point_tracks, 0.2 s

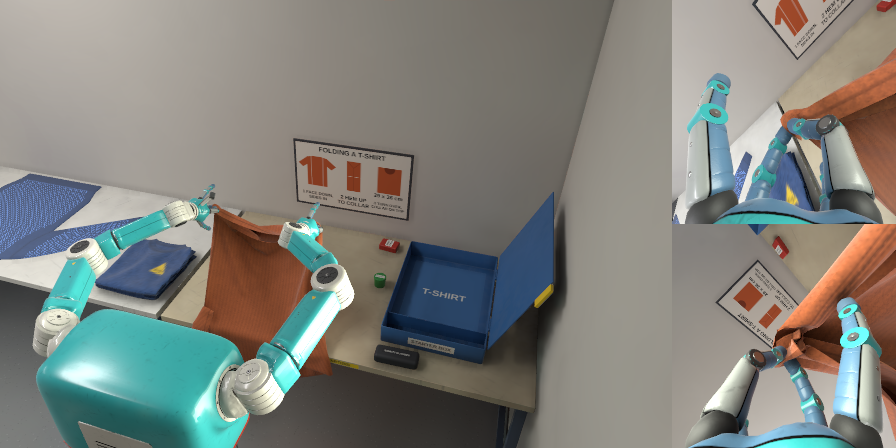R -71 9 1823, 29 -13 95, -95 -16 26, 0, tips 0 -5 124, 75 0 122, 0 8 123, -75 0 122. L -444 -58 1922, 29 -13 95, 95 18 -27, 0, tips 0 14 120, 76 0 122, 0 5 121, -76 0 122. Base. Camera 1456, -1 -82 -58
0: (301.5, 230.8, 1.709)
1: (316.6, 226.2, 1.821)
2: (311.0, 225.2, 1.826)
3: (0.000, -0.005, 0.124)
4: (0.075, 0.000, 0.122)
5: (0.000, 0.008, 0.123)
6: (-0.075, 0.000, 0.122)
10: (191.2, 210.0, 1.808)
11: (212.0, 206.9, 1.920)
12: (207.0, 206.0, 1.925)
13: (0.000, 0.014, 0.120)
14: (0.076, 0.000, 0.122)
15: (0.000, 0.005, 0.121)
16: (-0.076, 0.000, 0.122)
base: (0.000, 0.000, 0.000)

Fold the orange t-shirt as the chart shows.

0: (301.6, 231.3, 1.713)
1: (316.7, 226.7, 1.824)
2: (311.1, 225.7, 1.829)
3: (0.000, 0.026, 0.098)
5: (0.000, -0.029, 0.088)
10: (191.7, 210.2, 1.811)
11: (212.5, 207.2, 1.922)
12: (207.5, 206.2, 1.928)
13: (0.000, -0.009, 0.105)
15: (0.000, 0.036, 0.086)
